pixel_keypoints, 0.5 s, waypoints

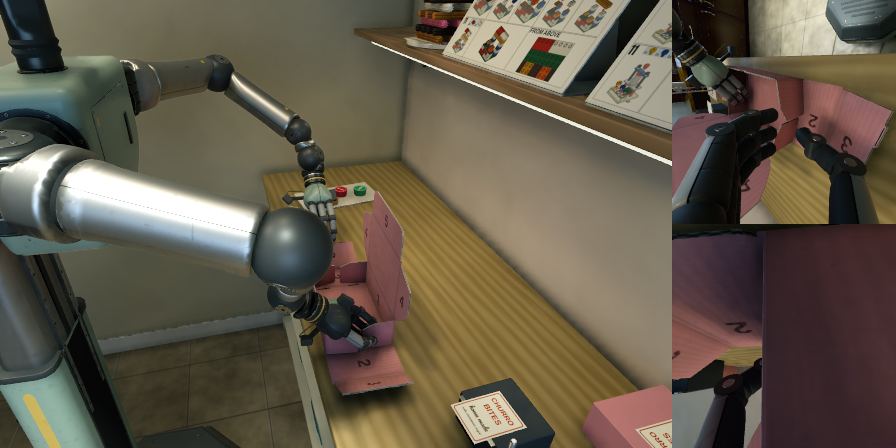R 76 250 949, 74 49 46, -21 -49 85, 0, tips 0 -8 144, 23 8 147, 0 7 146, -23 7 146. L -33 36 1152, 16 96 -24, -17 27 95, 21, tips 0 23 146, 23 -16 146, 0 -16 146, -23 -16 146. Base. Camera 730, 0 -86 -50

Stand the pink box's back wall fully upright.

R492645508534678506532668506t500511495i500493497m500493497r500495498 L486437565489497589491497597t500494498i500500500m500500500r500500500 B500500500
